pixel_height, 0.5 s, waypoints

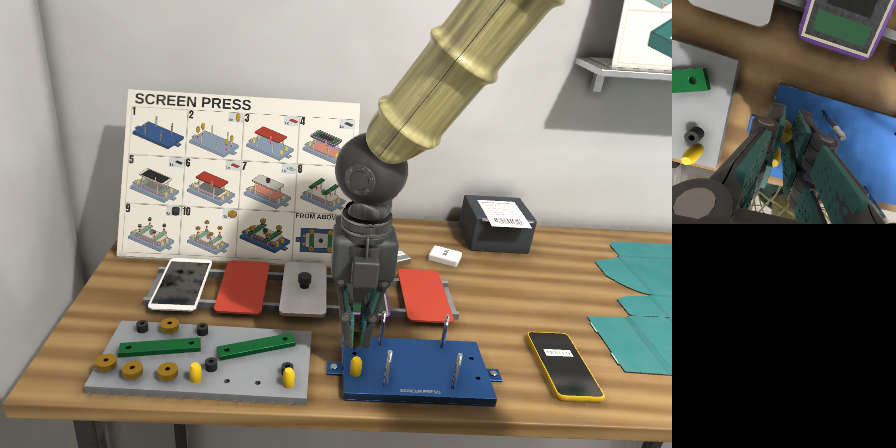R 60 473 620, 1 100 -1, 100 -1 1, 10. Base. Camera 533, 3 46 89, 100 -7 0

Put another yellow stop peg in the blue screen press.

R355331050500500500497 B500500500
